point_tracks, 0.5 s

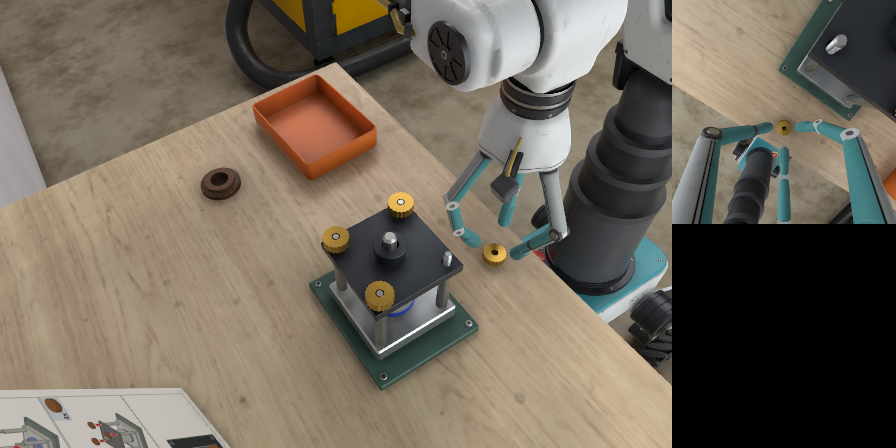R 189 14 666, 7 61 79, -58 -62 53, 39, tips 0 -26 199, 23 13 200, -22 13 200. Camera 594, -8 -61 -79
0: (516.3, 163.1, 0.572)
1: (517.4, 251.7, 0.650)
2: (479.9, 219.4, 0.682)
3: (0.000, -0.026, 0.199)
4: (0.023, 0.013, 0.200)
5: (-0.022, 0.013, 0.200)

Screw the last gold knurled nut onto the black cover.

0: (515.0, 169.3, 0.578)
1: (517.6, 255.4, 0.657)
2: (478.4, 224.9, 0.688)
